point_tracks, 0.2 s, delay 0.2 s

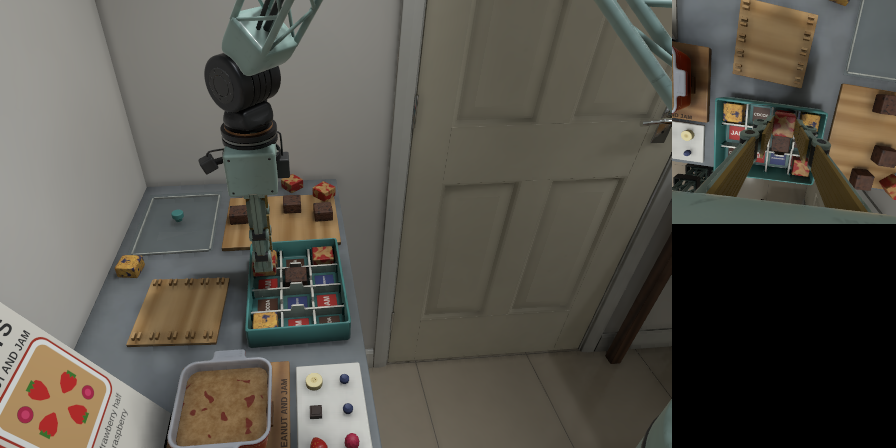R -141 53 904, 0 81 59, -11 -59 80, 42. Camera 677, 0 -81 -59
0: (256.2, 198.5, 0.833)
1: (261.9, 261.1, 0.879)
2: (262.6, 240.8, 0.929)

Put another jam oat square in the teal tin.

0: (258.2, 215.0, 0.854)
1: (263.7, 274.9, 0.901)
2: (264.2, 254.9, 0.949)
